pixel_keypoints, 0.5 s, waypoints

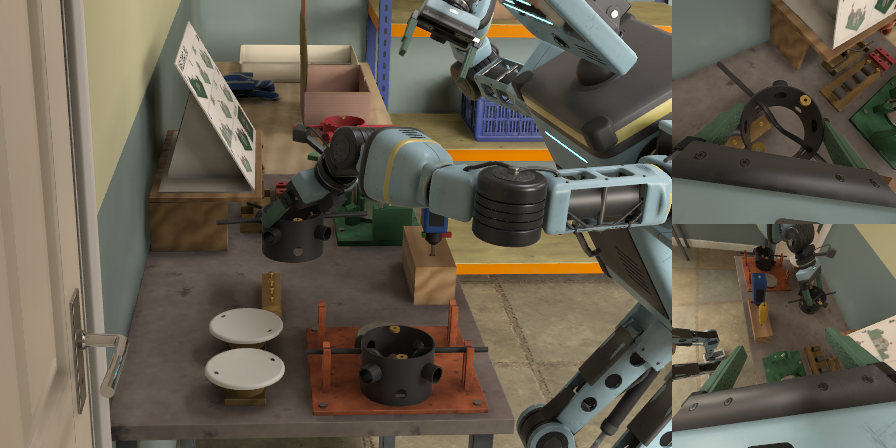R 182 -303 2039, -32 85 -42, -91 -40 -12, 110. L -73 -21 1863, -52 47 71, 70 -24 67, 106. Camera 1630, 2 -93 -37

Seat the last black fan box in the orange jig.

R613184500626279500564235500 L569502410559542415504565422
